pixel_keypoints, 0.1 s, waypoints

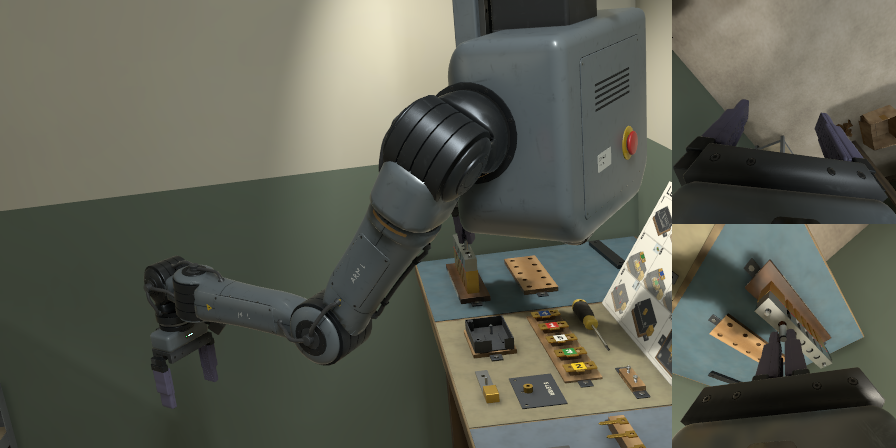R 308 30 1946, 22 87 45, -86 -4 50, 10. L -263 293 1486, 12 95 29, -59 31 -75, 94. Camera 777, -12 -95 -29

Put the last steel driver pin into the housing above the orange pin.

R621454501633521502625520500 L343651500331763500376720500
